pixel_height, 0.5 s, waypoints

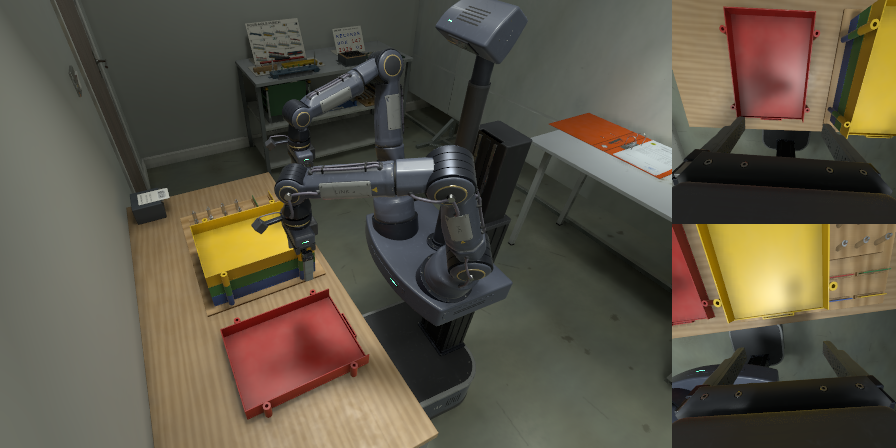R -108 689 1021, 0 100 0, -40 0 92, 110. L -86 676 656, 0 100 0, -40 0 92, 110. Base. Camera 977, 0 65 76, 100 0 0

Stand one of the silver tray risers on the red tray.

R302178290500500500500 L300257303500500500500 B514507530
